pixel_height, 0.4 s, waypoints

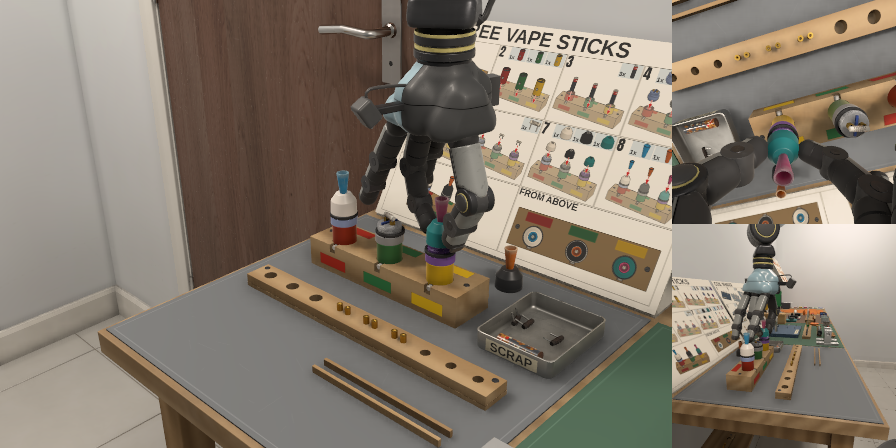R 101 340 742, 0 100 0, -43 0 90, 26, tips 0 -26 175, 30 108 170, 0 23 178, -30 95 176. Camera 448, -1 42 91, 100 3 0

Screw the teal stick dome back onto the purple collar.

R439224104500524500485t500509497i500500500m500487495r500500500
